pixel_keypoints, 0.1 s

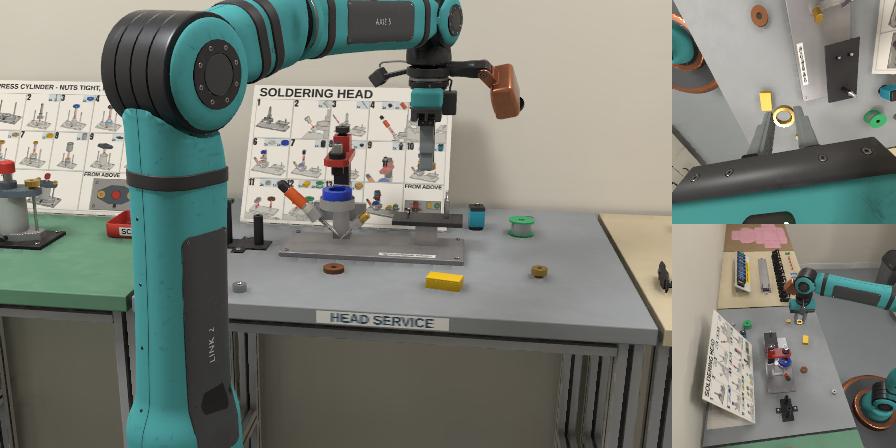R 149 -103 1313, 1 96 29, 17 -29 94, 27. Camera 468, 0 -96 -28

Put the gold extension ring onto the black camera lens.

R559249520556360529558357510
